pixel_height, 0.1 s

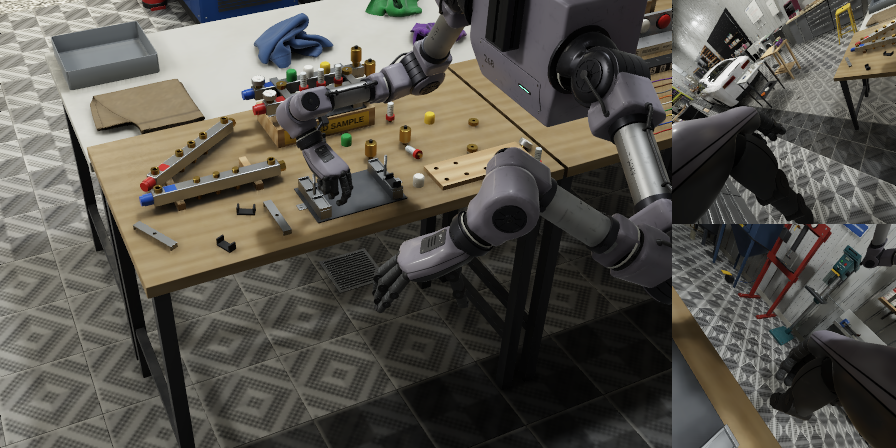R -6 1230 1693, 6 100 -8, 72 -10 -69, 19, tips 15 30 125, 22 64 125, 5 64 125, -11 40 66, -27 38 59. L 122 877 958, 0 100 0, 98 0 -19, 96, tips 15 12 123, 26 -105 124, 5 -106 125, -16 -106 122, -40 -102 103. Base. Camera 1335, 0 61 79, 100 1 0

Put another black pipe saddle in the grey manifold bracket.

R328195101500520500502t500499500i500501500m500501500r500500499l500500500 L421295458t500500500 B500500500
